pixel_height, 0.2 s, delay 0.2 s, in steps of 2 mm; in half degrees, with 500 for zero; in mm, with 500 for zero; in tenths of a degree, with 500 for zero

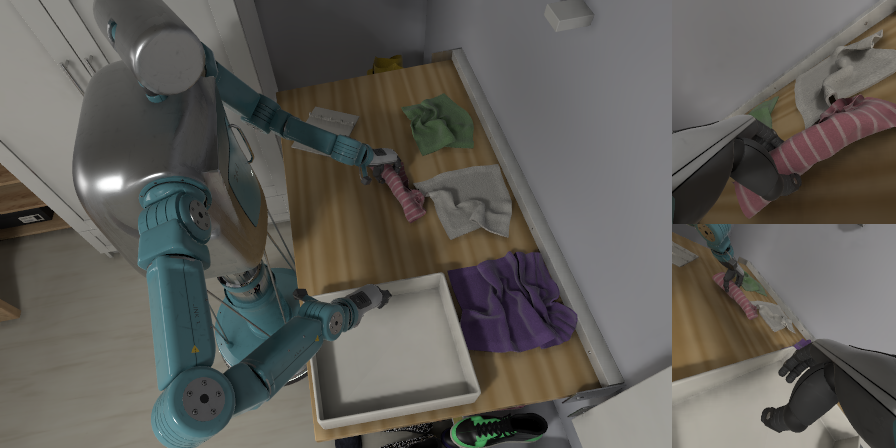R -37 979 395, -1 99 10, 82 -5 58, 50, tips 15 14 124, 21 79 125, 4 80 125. L 42 1098 866, 8 100 2, -84 8 -54, 24, tips 15 -28 124, 21 -66 125, 4 -68 125. Base. Camera 1915, -9 84 54, 99 11 0

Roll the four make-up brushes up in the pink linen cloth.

R364309468500500500501t500500500i500501500m500500500 L387172417505503491504t500503501i500498501m500500501 B500500500
